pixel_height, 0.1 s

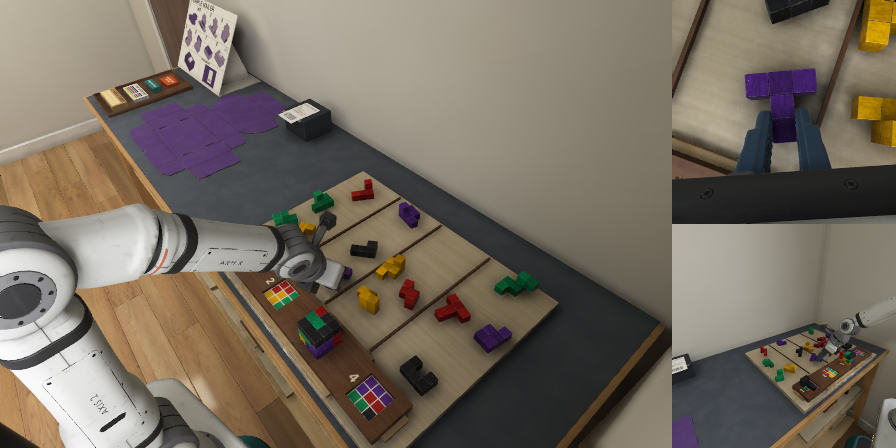R -55 678 552, 24 87 43, 88 0 -48, 18. Camera 725, -4 69 73, 100 6 0

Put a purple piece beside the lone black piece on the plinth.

R327267081501501501492
